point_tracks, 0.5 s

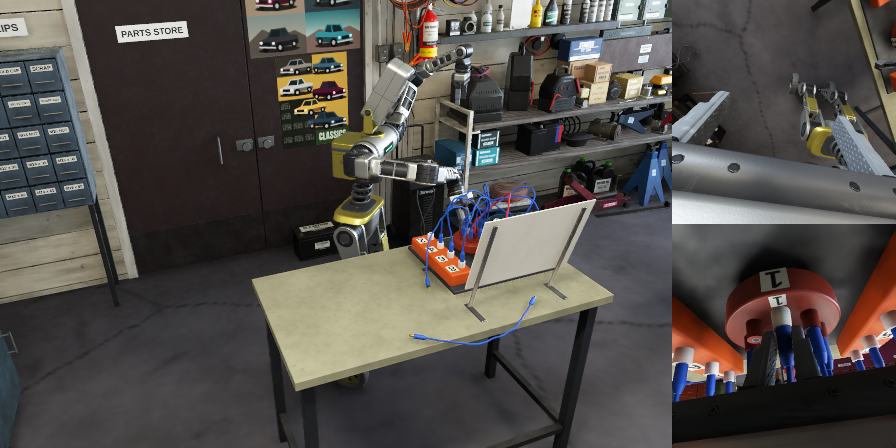R 543 -6 2269, 27 96 -9, 91 -22 36, 18. L 564 -565 2462, 4 89 45, -42 42 -80, 110. Base. Camera 1151, -4 -89 -45
0: (456.7, 194.2, 2.280)
1: (461.5, 222.7, 2.262)
2: (468.9, 220.7, 2.275)
10: (461.5, 71.1, 2.408)
11: (456.2, 101.7, 2.410)
12: (463.0, 94.8, 2.514)
base: (0.000, 0.000, 0.000)

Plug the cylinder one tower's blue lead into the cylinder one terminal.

0: (454.7, 185.9, 2.280)
1: (459.1, 214.4, 2.262)
2: (467.1, 212.3, 2.276)
10: (461.5, 71.2, 2.408)
11: (456.2, 101.7, 2.410)
12: (463.0, 94.9, 2.514)
